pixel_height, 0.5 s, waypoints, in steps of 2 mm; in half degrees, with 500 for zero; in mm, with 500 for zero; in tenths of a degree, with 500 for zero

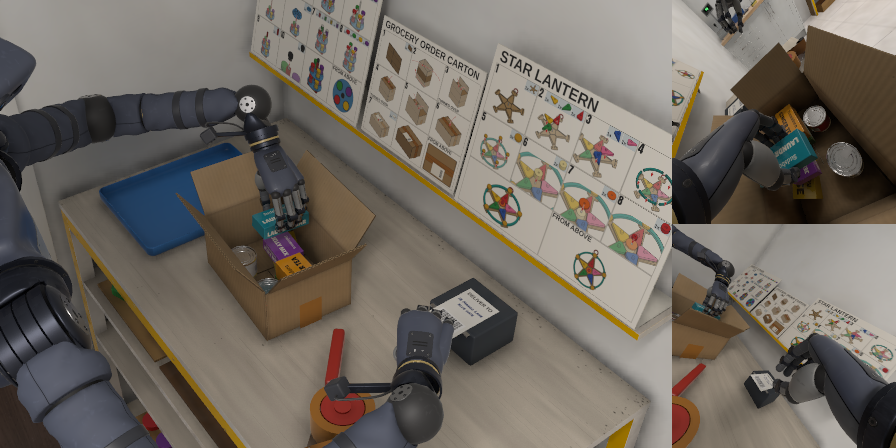R 117 931 896, 10 77 63, 12 -64 76, 11, tips 15 34 124, 21 60 126, 4 60 125, -13 60 122, -28 62 110. L -114 1033 1318, 0 100 0, -52 0 86, 44, tips 16 -15 124, 22 -74 125, 4 -74 125, -12 -74 122, -27 -71 109. Base. Camera 1993, 0 62 78, 100 0 0

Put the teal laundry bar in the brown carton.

R411339531500500500501t500500500m500500500r500500500l500500500 L275235457500500500485t500495499i500503500m500502500r500502500l500499500
